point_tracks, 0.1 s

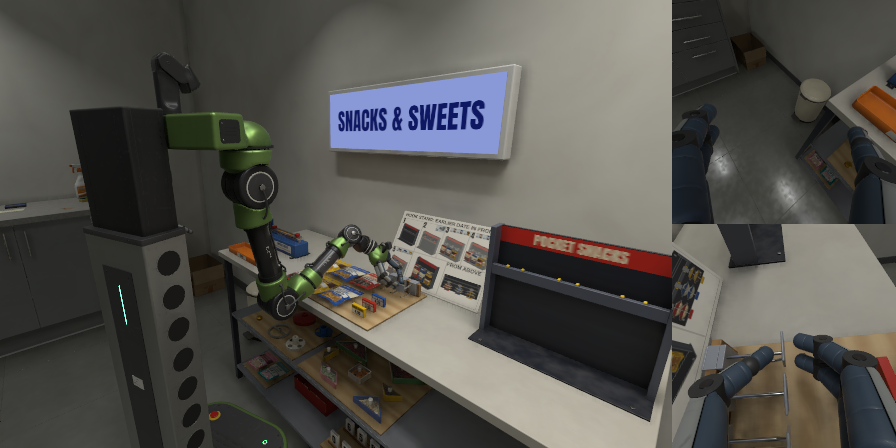R 216 205 1164, 52 78 -36, -74 19 -64, 20, tips 0 -19 145, 12 18 146, -12 18 146. L -749 36 1519, -3 34 94, 100 -2 4, 126, tips 0 75 145, 12 -74 147, -12 -74 147. Base. Camera 591, -1 -96 -26
0: (377.2, 253.5, 1.208)
1: (399.7, 279.3, 1.177)
2: (392.7, 282.8, 1.152)
3: (0.000, -0.019, 0.145)
4: (0.012, 0.018, 0.146)
5: (-0.012, 0.018, 0.146)
10: (160.4, 221.9, 1.406)
11: (188.7, 230.5, 1.522)
12: (156.4, 231.1, 1.517)
13: (0.000, 0.075, 0.145)
14: (0.012, -0.074, 0.147)
15: (-0.012, -0.074, 0.147)
base: (0.000, 0.000, 0.000)

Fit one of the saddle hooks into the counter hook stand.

0: (378.9, 257.3, 1.205)
1: (401.0, 283.6, 1.172)
2: (395.3, 286.5, 1.151)
3: (0.000, -0.015, 0.145)
4: (0.012, 0.014, 0.146)
5: (-0.012, 0.014, 0.146)
10: (160.4, 222.0, 1.406)
11: (188.7, 230.6, 1.522)
12: (156.5, 231.1, 1.517)
